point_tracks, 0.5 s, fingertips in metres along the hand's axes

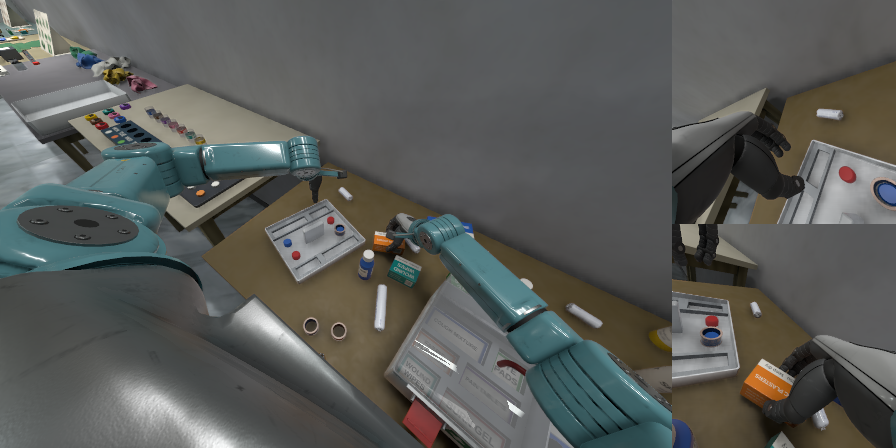R 160 48 668, -29 57 77, 18 -76 63, 43, tips 15 17 124, 21 75 125, 4 75 125. L -64 -98 693, -1 64 77, 9 76 -64, 42, tips 15 -18 124, 21 -74 125, 4 -75 126. Base. Camera 594, 0 -64 -77
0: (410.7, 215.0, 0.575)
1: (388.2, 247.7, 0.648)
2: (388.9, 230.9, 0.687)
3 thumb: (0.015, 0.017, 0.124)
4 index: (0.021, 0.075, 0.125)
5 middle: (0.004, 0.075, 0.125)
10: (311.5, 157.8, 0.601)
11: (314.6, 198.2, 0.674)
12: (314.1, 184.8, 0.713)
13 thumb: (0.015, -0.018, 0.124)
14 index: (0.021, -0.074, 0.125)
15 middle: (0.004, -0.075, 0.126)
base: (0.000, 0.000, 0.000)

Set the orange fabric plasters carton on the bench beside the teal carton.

0: (408.6, 218.9, 0.587)
1: (387.2, 248.6, 0.664)
2: (387.7, 235.8, 0.694)
3 thumb: (0.016, 0.028, 0.123)
4 index: (0.021, 0.069, 0.125)
5 middle: (0.004, 0.071, 0.125)
10: (311.5, 157.8, 0.601)
11: (314.6, 198.2, 0.674)
12: (314.1, 184.9, 0.713)
